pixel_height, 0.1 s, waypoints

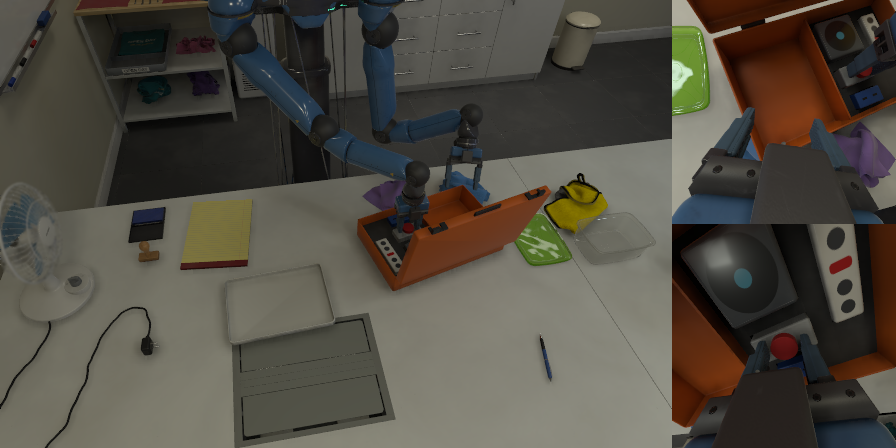R 227 1109 1003, 0 100 0, -98 0 -17, 46. L 407 1046 1129, -8 82 -57, -99 0 14, 80. Base. Camera 1182, 0 74 67, 100 0 0

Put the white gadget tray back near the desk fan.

R407225075500500500500 L460184136501498499500 B500500500
